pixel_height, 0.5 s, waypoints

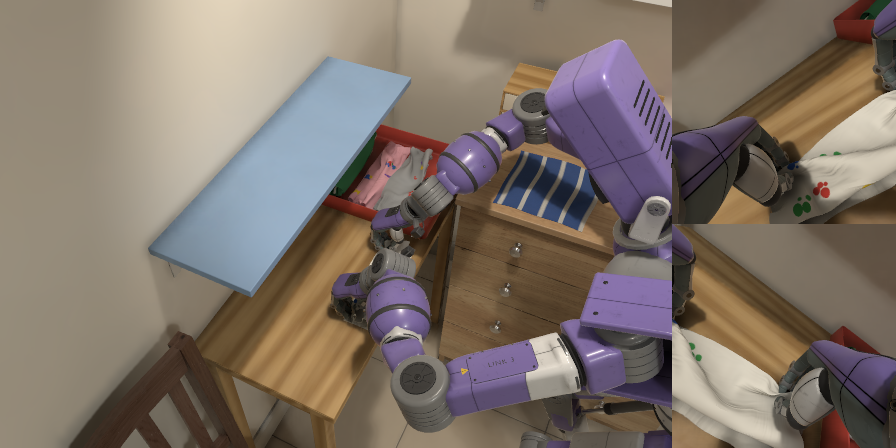R 79 1152 979, 6 100 -3, -90 7 44, 0, tips 17 45 120, 21 60 125, 4 58 124, -12 58 122. L -4 1152 809, 6 100 -3, 89 -6 -44, 0, tips 17 -46 120, 21 -59 124, 4 -58 124, -12 -57 122. Base. Camera 1168, -3 73 68, 100 4 0

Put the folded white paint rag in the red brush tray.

R389248015t501515493i499485495m501494498r500497500 L356307014500500500500t501484494i499516495m501507498r500504500
